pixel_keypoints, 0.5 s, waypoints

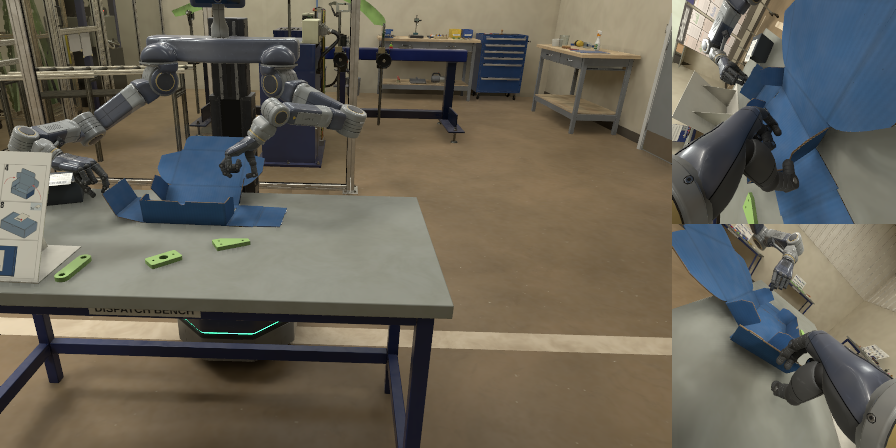R -704 -99 1523, 37 86 34, 93 -31 -21, 26, tips 15 26 124, 24 67 125, 6 67 126, -10 40 66, -21 39 60. L -300 -137 1592, -3 99 16, 100 4 -6, 26, tips 17 -19 106, 16 -75 108, 6 -44 74, -10 -41 66, -22 -40 59. Base. Camera 601, 2 -92 -40

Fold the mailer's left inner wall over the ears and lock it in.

R240394500255454501270444499t500500500i500500500m501501500r500500500l500500499 L405378503410436503398435503t500495500i500505500m500500500r500500500l500500500 B500500500
